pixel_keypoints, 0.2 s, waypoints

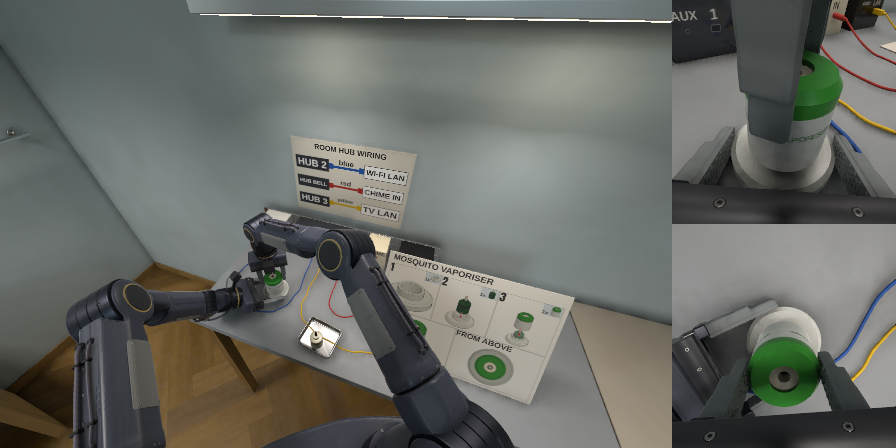R -210 180 847, 0 76 66, 96 -18 20, 59. L -213 227 885, 79 -4 62, 53 55 -64, 87. Base. Camera 768, 0 -75 -66

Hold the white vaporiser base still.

R430543501428576517446583484 L404606499444610503433581496 B500500500
